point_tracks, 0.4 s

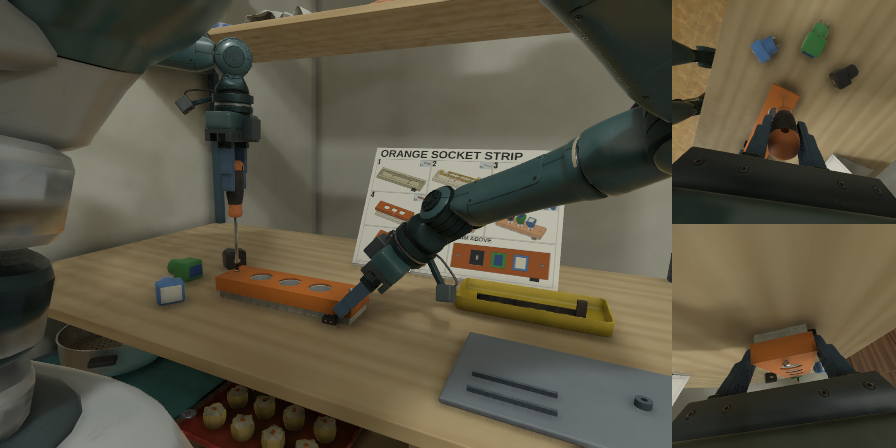R 29 122 657, -61 66 44, -45 17 -88, 78. L -182 -73 725, -3 98 20, 24 -19 95, 33. Base. Camera 281, 1 -98 -20
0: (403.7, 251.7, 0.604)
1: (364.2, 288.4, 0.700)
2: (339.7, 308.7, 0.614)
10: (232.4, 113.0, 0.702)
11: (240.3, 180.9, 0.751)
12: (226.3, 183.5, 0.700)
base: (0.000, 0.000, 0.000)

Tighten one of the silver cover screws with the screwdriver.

0: (403.7, 252.0, 0.605)
1: (363.1, 289.5, 0.696)
2: (341.1, 307.7, 0.619)
10: (231.8, 114.1, 0.699)
11: (239.6, 183.3, 0.728)
12: (228.2, 183.5, 0.721)
